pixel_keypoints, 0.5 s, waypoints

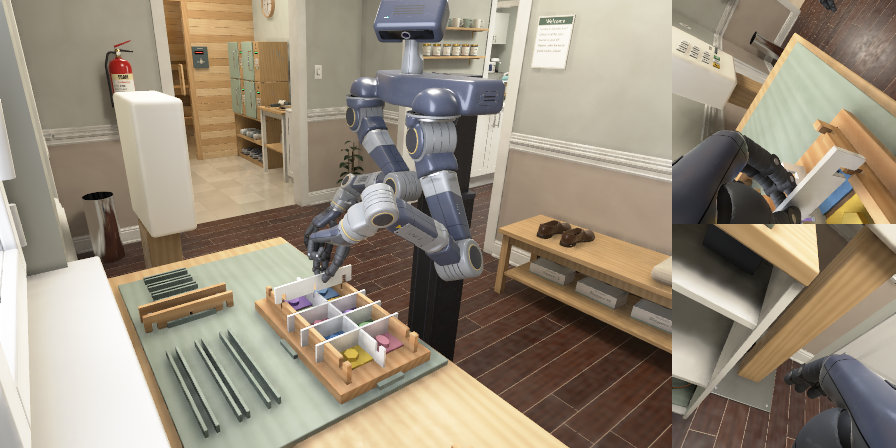R -43 73 1596, 0 93 37, -94 12 -31, 96, tips 15 -12 123, 21 106 124, 4 106 125, -13 107 122, -28 104 102. L -28 116 998, -32 92 22, 54 36 -76, 1, tips 15 -38 124, 24 -54 125, 7 -54 125, -10 -40 61, -20 -38 55. Base. Camera 1448, 1 -93 -37

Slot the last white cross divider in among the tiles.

L503514507488587509485583504t501494498i499503499m499503498r500500501l501500500 B500500500
